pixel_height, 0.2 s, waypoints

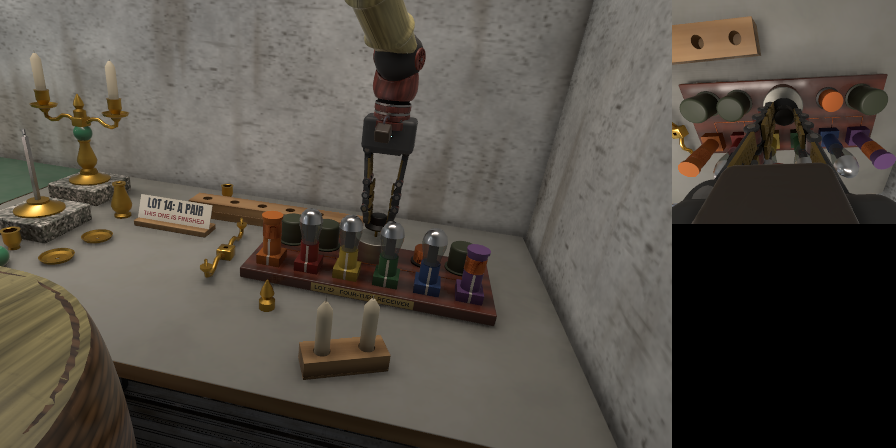R 109 304 769, 1 100 0, 97 -1 -23, 30. Camera 423, 3 40 91, 100 -8 0

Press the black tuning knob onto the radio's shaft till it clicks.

R378210119500500500493
